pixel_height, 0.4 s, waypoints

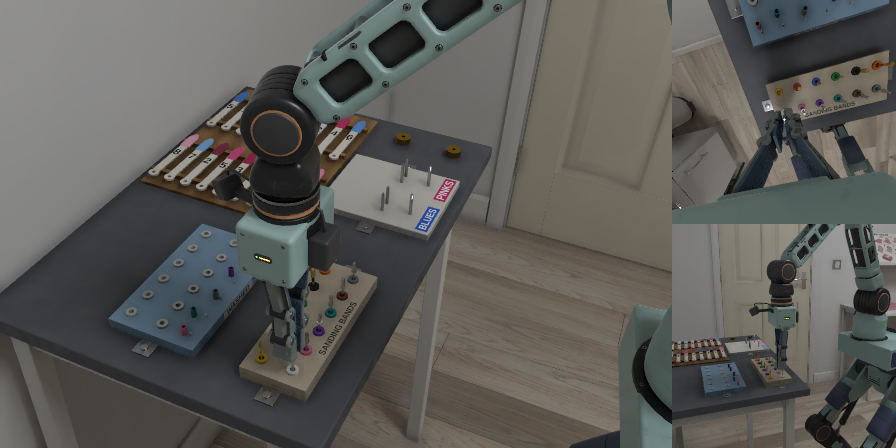R -37 617 588, 0 100 0, 42 0 91, 6. Base. Camera 686, 1 61 79, 100 -2 0

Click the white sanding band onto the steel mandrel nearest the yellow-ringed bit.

R288341064500500500494
